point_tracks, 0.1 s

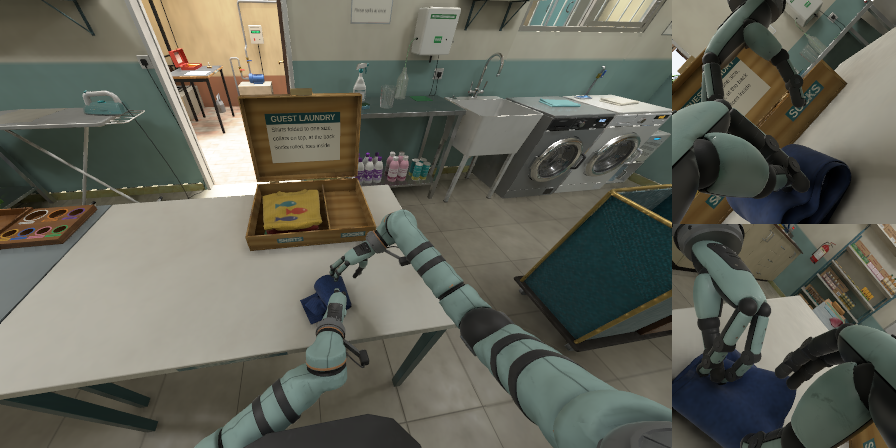R 27 147 630, -31 77 55, -89 -2 -46, 50, tips 13 8 104, 17 70 105, 3 71 105. L 11 214 621, 5 22 97, -9 97 -21, 0, tips 10 -44 103, 17 -32 101, 3 -43 106. Base. Head -9 37. Camera 1410, 1 -74 -68
0: (360.7, 244.4, 0.564)
1: (355.2, 274.2, 0.646)
2: (333.7, 276.2, 0.614)
3: (0.013, 0.008, 0.104)
4: (0.017, 0.070, 0.105)
5: (0.003, 0.071, 0.105)
10: (337.4, 306.2, 0.504)
11: (338.7, 303.8, 0.619)
12: (339.3, 296.3, 0.623)
13: (0.010, -0.044, 0.103)
14: (0.017, -0.032, 0.101)
15: (0.003, -0.043, 0.106)
base: (0.000, 0.000, 0.000)
head: (-0.151, 0.650)

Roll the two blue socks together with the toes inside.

0: (359.9, 245.4, 0.565)
1: (354.7, 274.9, 0.647)
2: (333.2, 277.1, 0.615)
10: (337.5, 306.2, 0.504)
11: (338.8, 303.9, 0.619)
12: (339.4, 296.3, 0.624)
13: (0.019, -0.078, 0.078)
14: (0.014, -0.013, 0.087)
15: (0.005, -0.026, 0.096)
head: (-0.153, 0.650)
